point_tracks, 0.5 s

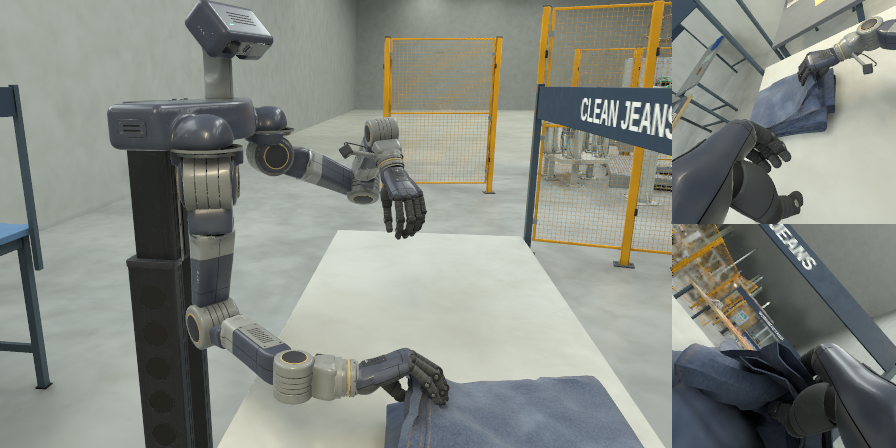R 163 288 908, 77 63 4, 63 -77 3, 9, tips 18 35 124, 23 60 127, 6 59 127, -12 53 120, -27 51 109. L 132 13 1223, -1 97 24, -37 -23 90, 37, tips 15 -21 124, 21 -73 126, 4 -73 126, -12 -73 122, -28 -75 109. Base. Camera 616, 0 -97 -25
0: (377.3, 351.8, 0.903)
1: (427.6, 403.9, 0.907)
2: (438.6, 390.2, 0.908)
3: (0.018, 0.035, 0.124)
4: (0.023, 0.060, 0.127)
5: (0.006, 0.059, 0.127)
6: (-0.012, 0.053, 0.120)
7: (-0.027, 0.051, 0.109)
10: (396.0, 175.5, 1.194)
11: (388.3, 225.8, 1.249)
12: (400.2, 232.0, 1.197)
13: (0.015, -0.021, 0.124)
14: (0.021, -0.073, 0.126)
15: (0.004, -0.073, 0.126)
16: (-0.012, -0.073, 0.122)
17: (-0.028, -0.075, 0.109)
base: (0.000, 0.000, 0.000)

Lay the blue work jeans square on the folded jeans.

0: (372.2, 357.3, 0.923)
1: (424.1, 404.9, 0.928)
2: (431.6, 396.1, 0.926)
3: (0.021, 0.079, 0.099)
4: (0.019, 0.032, 0.113)
5: (0.005, 0.041, 0.118)
6: (-0.012, 0.051, 0.119)
7: (-0.028, 0.051, 0.109)
10: (395.9, 175.5, 1.194)
11: (388.2, 225.8, 1.249)
12: (400.1, 231.9, 1.197)
13: (0.015, -0.020, 0.124)
14: (0.021, -0.073, 0.125)
